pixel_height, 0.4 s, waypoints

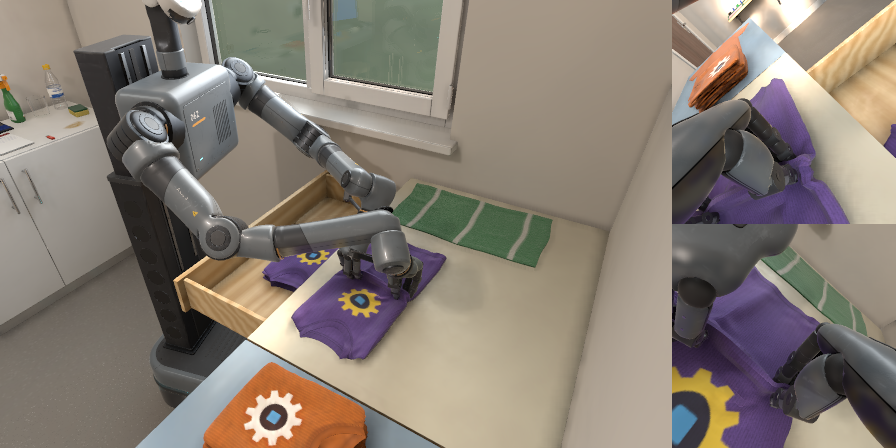R 143 749 794, 0 100 1, 54 -1 84, 2, tips 16 32 124, 24 50 125, 6 52 125, -13 48 121. L 26 749 866, 0 100 1, 54 -1 84, 1, tips 16 -32 123, 24 -49 125, 6 -50 124, -13 -48 121. Base. Camera 911, -1 57 82, 100 2 0

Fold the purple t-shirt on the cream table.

R400275202500500500498t506541479i498476487m500486492r500500500 L349258202500500500499t506460480i498524487m500511494r500499500 B500500500
